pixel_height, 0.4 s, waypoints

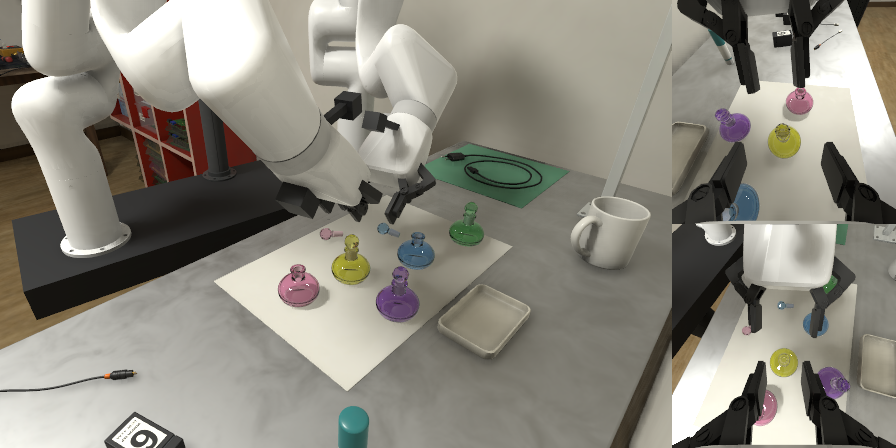R 10 255 495, 33 74 58, 87 0 -49, 38. L 52 298 569, -45 56 -69, -81 5 58, 78. Camera 401, 0 51 86, 100 -1 0

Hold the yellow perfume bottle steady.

R340200146500500500500 L367206099499488507500
